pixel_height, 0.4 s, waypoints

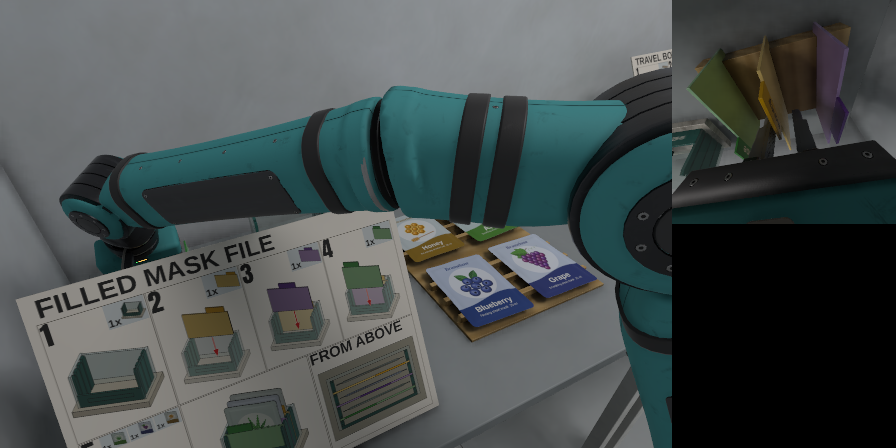R -326 441 497, -16 93 34, -91 0 -41, 24. Camera 527, -3 56 83, 100 5 0

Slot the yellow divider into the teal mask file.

R156280085500500500476
